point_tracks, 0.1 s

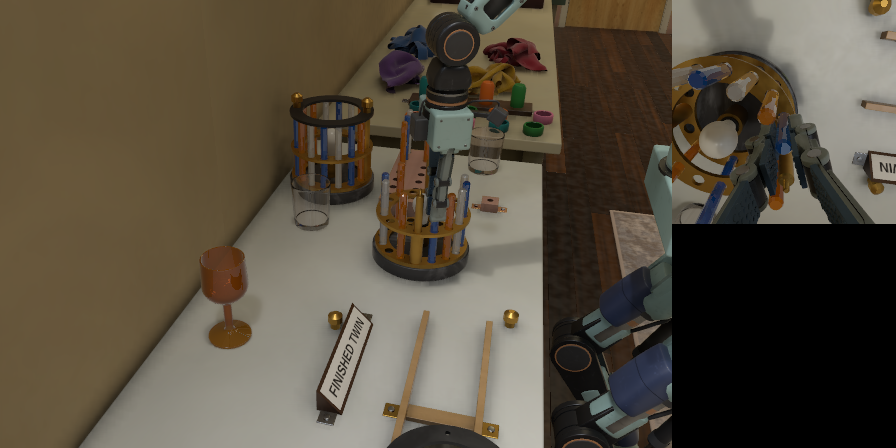R 168 -29 1084, 0 86 51, 15 51 -85, 12. Base. Camera 669, 0 -86 -51
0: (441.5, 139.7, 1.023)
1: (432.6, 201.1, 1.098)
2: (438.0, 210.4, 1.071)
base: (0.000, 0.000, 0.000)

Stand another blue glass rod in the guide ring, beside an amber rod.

0: (441.5, 139.8, 1.023)
1: (431.5, 199.4, 1.104)
2: (439.2, 212.5, 1.065)
